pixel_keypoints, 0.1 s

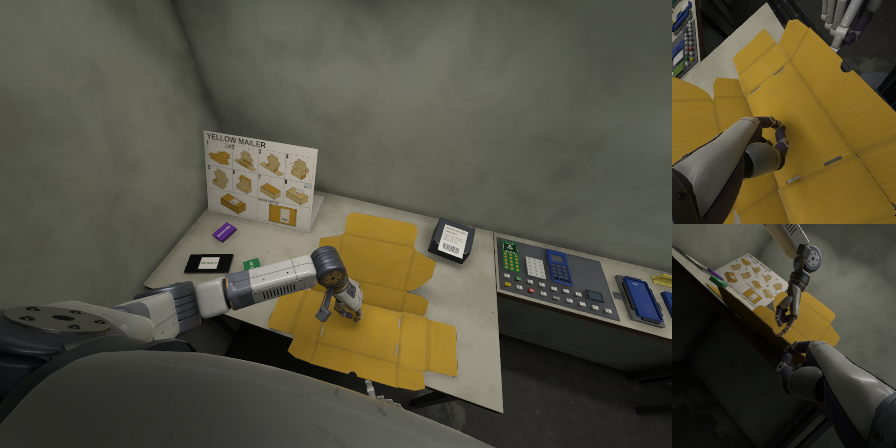R 98 447 651, -5 6 100, -8 -99 6, 0, tips 33 78 95, 28 105 123, 5 40 64, -10 37 58, -22 38 55. L 5 247 754, -36 53 77, -92 -34 -19, 0, tips 32 -78 95, 28 -108 121, 5 -40 64, -10 -38 58, -22 -38 54. Head 18 52. Camera 1641, 0 -62 -79

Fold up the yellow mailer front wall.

R552794478540760477539747481t500501500i500507497m500499500r500500501l500499500 L518608509497625506503628507i499497499m500500500r500500500l500500500
